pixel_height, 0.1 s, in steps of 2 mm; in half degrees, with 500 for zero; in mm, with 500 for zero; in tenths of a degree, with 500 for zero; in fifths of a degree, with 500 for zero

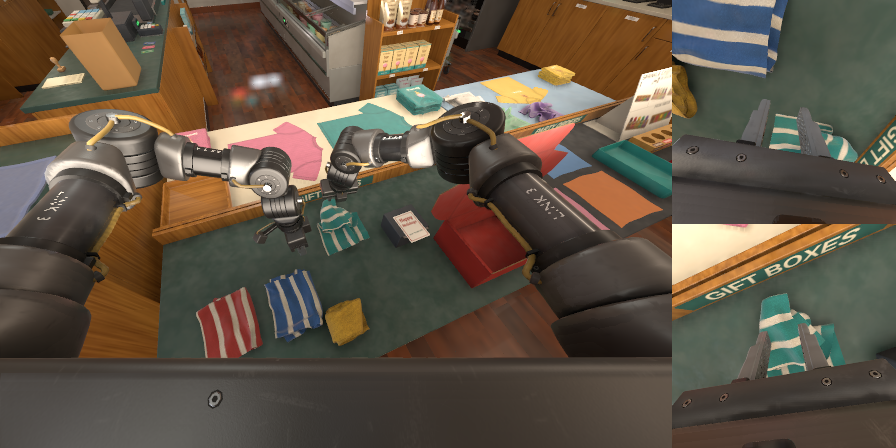R -1 584 536, -10 91 40, 97 1 23, 35. L -106 591 341, 8 100 3, -34 0 94, 35. Base. Head 0 54. Camera 1508, 0 81 58, 100 0 0

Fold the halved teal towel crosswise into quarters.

R338195472492517498500 L304244456 B500500500 E500500
